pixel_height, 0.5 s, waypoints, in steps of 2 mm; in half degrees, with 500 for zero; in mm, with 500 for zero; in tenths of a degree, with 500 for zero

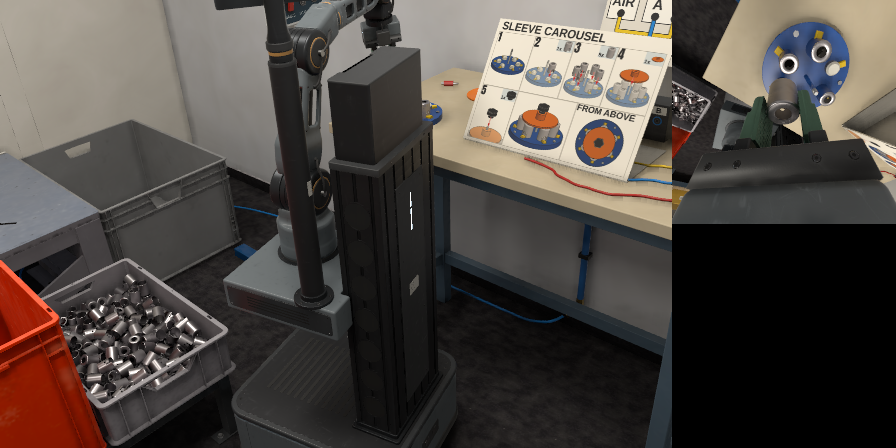R 80 530 1768, 8 99 12, 99 -9 10, 33. Base. Camera 1543, -5 50 87, 100 9 0

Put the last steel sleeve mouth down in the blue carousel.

R396056507492429493467 B500500500
